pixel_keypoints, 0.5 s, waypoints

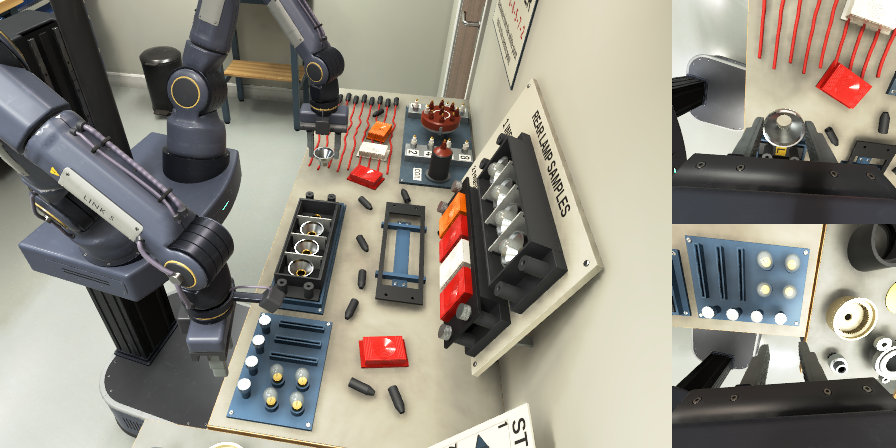R -173 201 726, -2 74 67, 2 67 -74, 37. L -30 -179 1186, -2 74 67, 100 8 -5, 52. Base. Camera 773, 2 -74 -67

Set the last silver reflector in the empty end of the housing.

R375621500 L480380409493449415467444417 B500500500
